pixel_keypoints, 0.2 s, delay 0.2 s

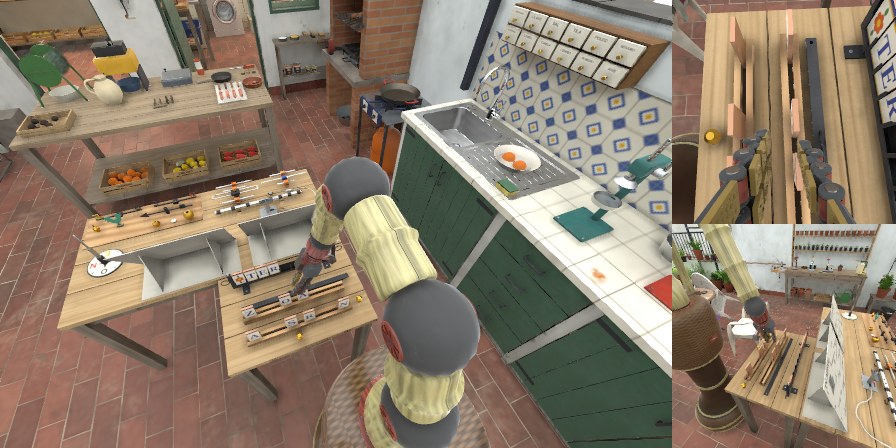R -147 234 1016, -39 69 61, -35 -72 60, 26. Base. Camera 1102, 0 -64 -77

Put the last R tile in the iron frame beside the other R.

R482589480474626481470609482 B500500500
